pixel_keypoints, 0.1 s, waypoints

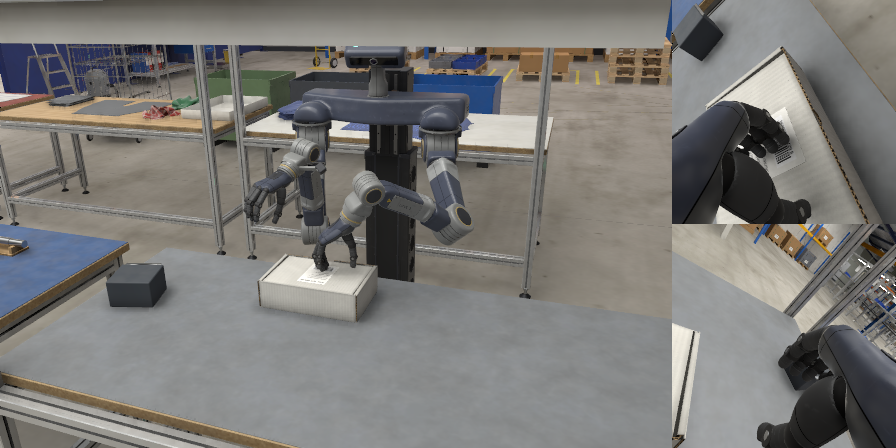R -196 -17 1697, -22 97 9, -64 -8 -77, 60, tips 15 10 124, 21 84 125, 4 84 125, -12 85 122, -27 87 109. L 7 104 1615, 15 93 33, 95 -4 -30, 59, tips 14 -9 125, 21 -84 125, 4 -82 125, -13 -85 122, -27 -87 110. Base. Camera 793, -3 -93 -37

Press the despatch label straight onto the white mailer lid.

R438428499439492499419489499t500500500i500500500m500500500r500500500l499500500 L495498501518559500487561502t500500500i500499501m501496501r500500500l500500500 B500500500
